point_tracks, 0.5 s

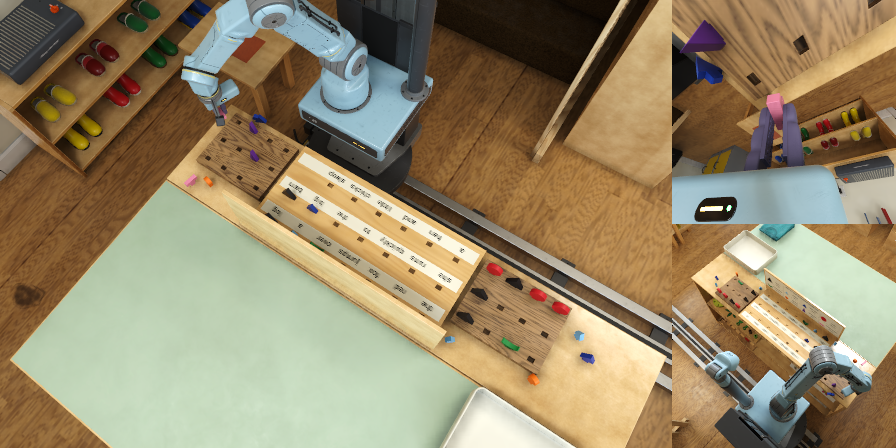R -350 -332 1531, 6 37 93, -83 54 -16, 11. Base. Camera 1342, -6 -37 -93
0: (206.4, 87.2, 1.419)
1: (222.6, 109.3, 1.533)
2: (213.7, 114.5, 1.528)
base: (0.000, 0.000, 0.000)

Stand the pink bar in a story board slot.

0: (245.2, 107.5, 1.377)
1: (257.3, 129.4, 1.490)
2: (251.8, 133.3, 1.486)
